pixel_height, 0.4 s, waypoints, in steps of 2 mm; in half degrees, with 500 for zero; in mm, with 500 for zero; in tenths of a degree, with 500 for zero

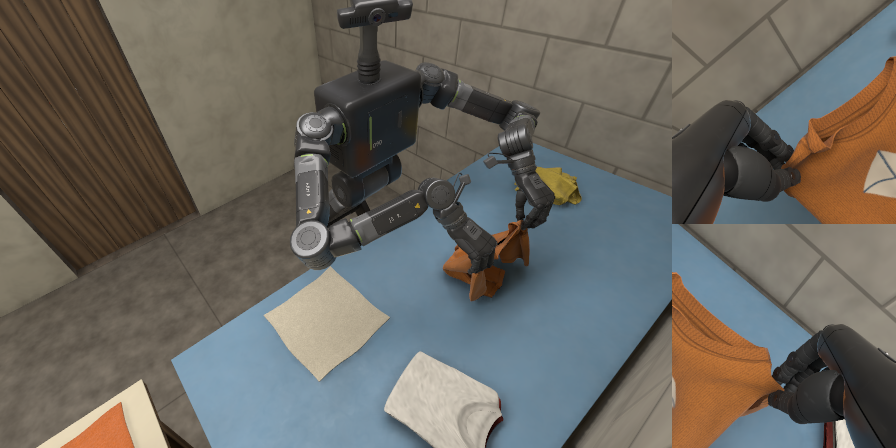R 287 726 592, 12 99 1, 73 -8 -67, 0, tips 15 39 125, 24 52 126, 4 49 125, -13 47 122, -28 49 109. L 443 723 712, -6 99 -13, -47 9 88, 0, tips 15 -37 126, 22 -51 126, 4 -53 126, -12 -47 122, -28 -49 109. Base. Camera 1712, -6 69 72, 100 9 0

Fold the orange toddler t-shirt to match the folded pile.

R483240531494500494501t502521492i497488495m500495498r500500500l500500500 L531201532494501494500t502479492i498512495m501505497r500500500l500499500
